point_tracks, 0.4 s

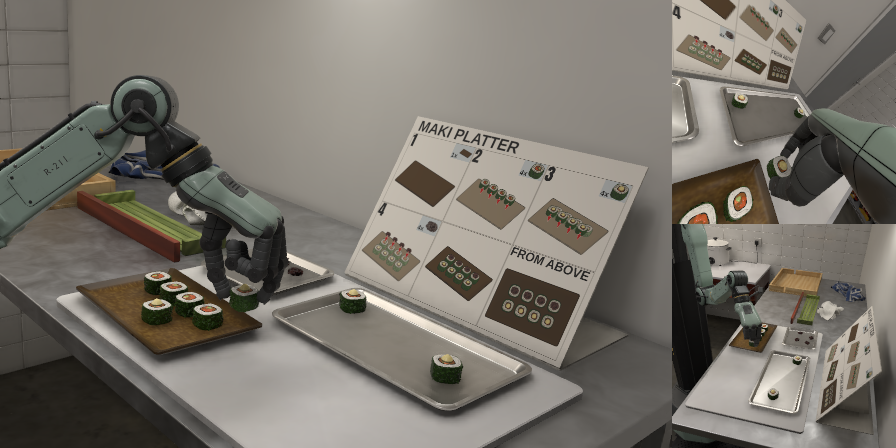R -118 83 1006, -6 95 29, 99 10 -12, 19, tips 19 29 148, 20 82 150, 8 53 83, -13 50 74. Base. Camera 473, 7 -95 -29
0: (246.1, 198.0, 0.971)
1: (229.0, 285.8, 1.009)
2: (258.3, 289.1, 1.004)
3: (0.019, 0.029, 0.148)
4: (0.020, 0.082, 0.150)
5: (0.008, 0.053, 0.083)
6: (-0.013, 0.050, 0.074)
base: (0.000, 0.000, 0.000)

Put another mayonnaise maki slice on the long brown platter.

0: (180.8, 202.3, 0.973)
1: (166.4, 289.8, 1.010)
2: (193.1, 292.8, 1.007)
3: (0.020, 0.031, 0.148)
4: (0.020, 0.080, 0.149)
